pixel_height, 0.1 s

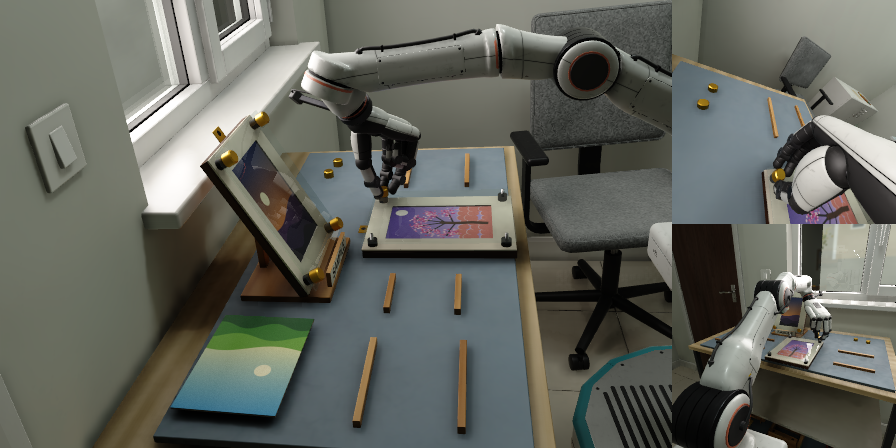R 35 564 1218, -2 100 -1, 71 2 70, 14, tips 16 49 176, 34 85 178, 8 84 178, -14 61 79, -31 59 72. Base. Camera 632, -5 47 88, 99 10 0

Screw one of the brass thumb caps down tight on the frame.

R381185068500500500504t500497500i500503500m500503500r500500500l501500500 B500500500
